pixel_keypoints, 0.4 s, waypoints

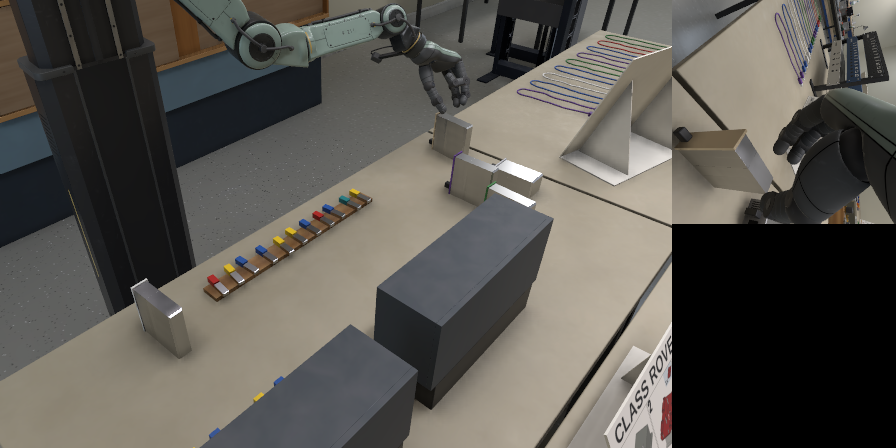R 291 -308 1405, 36 92 13, 77 -38 51, 45, tips 19 24 149, 31 88 150, 8 88 150, -14 48 79. Base. Camera 754, 0 -80 -60

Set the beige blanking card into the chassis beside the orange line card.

R597246511605317513620308510t501501499i500500500m500499500r500500500 B500500500
